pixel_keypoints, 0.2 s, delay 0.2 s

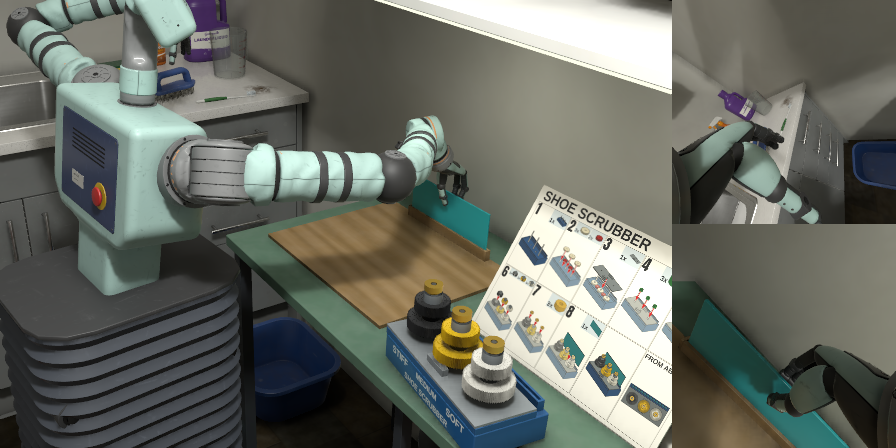R 257 -54 1815, -2 89 45, 84 -23 49, 8, tips 13 29 105, 18 50 105, 3 50 105. L -381 -409 1956, -2 89 45, -19 44 -88, 81, tips 13 10 103, 18 -89 104, 3 -90 105. Base. Camera 862, 2 -89 -45

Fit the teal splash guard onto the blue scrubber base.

R616389500608464501616462499t500506500i500493500m500494500 L340174500 B500500500
